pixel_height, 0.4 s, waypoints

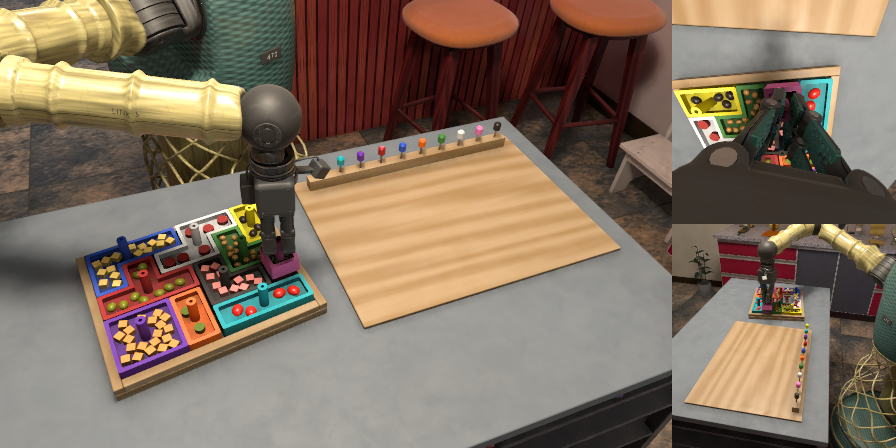R -82 642 637, 0 100 1, 12 1 -99, 9. Base. Camera 748, 1 69 73, 100 -2 0

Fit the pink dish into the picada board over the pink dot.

R277243100500501499497 B500500500
